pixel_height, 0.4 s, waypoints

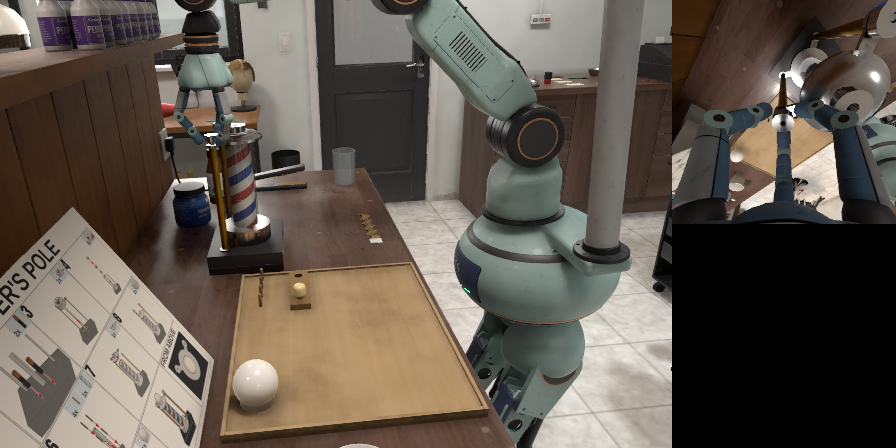R -238 215 957, -2 100 2, 96 1 29, 30, tips 0 -24 146, 20 11 146, -20 11 146. Base. Camera 494, -1 39 92, 100 3 0

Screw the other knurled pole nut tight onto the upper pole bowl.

R211134283500441499504t500499501i501501500m498501501 B500500500
